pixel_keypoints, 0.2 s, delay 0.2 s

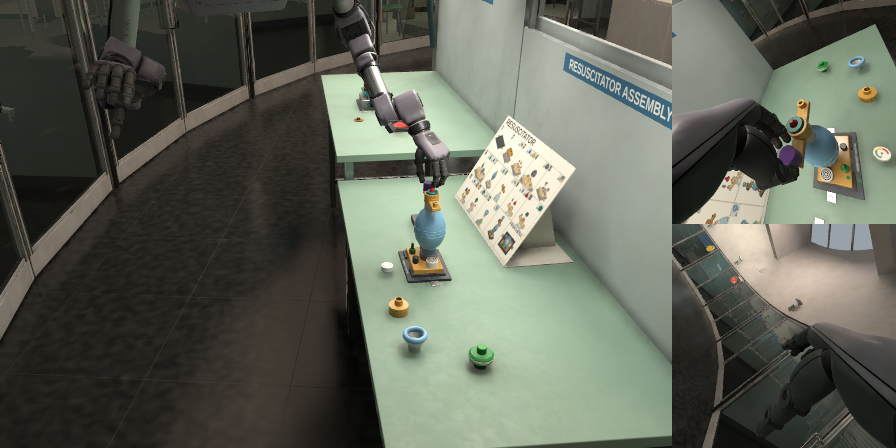R -389 -190 1069, 1 93 -38, 38 -35 -85, 96, tips 15 -12 123, 26 105 124, 5 106 125, -16 106 122, -40 102 103. L 261 -120 1696, 2 89 46, -62 -35 70, 33, tips 15 -23 124, 23 -71 126, 5 -71 125, -11 -40 66, -27 -38 59. Base. Camera 916, -2 -89 -45

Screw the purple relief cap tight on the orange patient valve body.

R290257500t500500500 L593375500581435491603435509t500501500i501500500m500500500r500500500l500500500
